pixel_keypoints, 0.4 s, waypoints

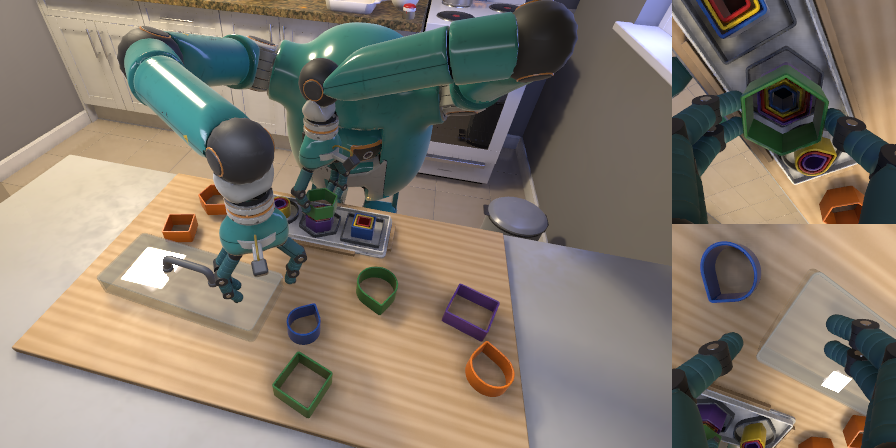R -112 89 576, -3 73 69, -95 19 -24, 65, tips 0 -42 145, 12 41 147, -12 41 147. L -32 -52 752, -4 73 68, -69 47 -55, 60, tips 0 39 145, 12 -38 147, -12 -38 147. Base. Camera 1424, 4 -73 -68

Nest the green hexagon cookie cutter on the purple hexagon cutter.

R424505493460579495402598493t500500500i500500500m500500500 L484385501471473507494452496t500494499i500504499m500504499 B500500500
